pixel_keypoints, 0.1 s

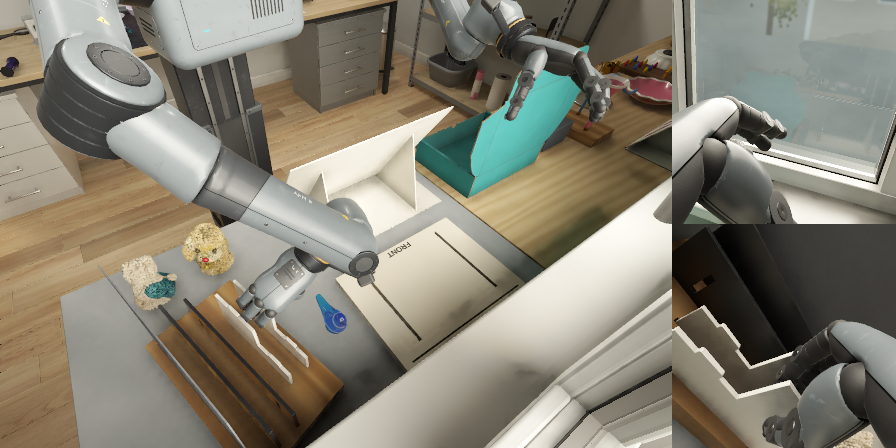R -123 156 630, -42 50 76, -64 43 -64, 17, tips 17 30 124, 25 64 125, 6 64 125, -14 64 121. L 345 -180 551, -10 99 -5, -89 -7 44, 96, tips 17 13 122, 29 -106 123, 6 -107 125, -18 -107 121. Base. Camera 665, 0 -68 -73

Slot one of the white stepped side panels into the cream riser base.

R452591500438619497424634503t500503500i500496500m500497500r500497500 L720220500i500500500m500500500 B500500500
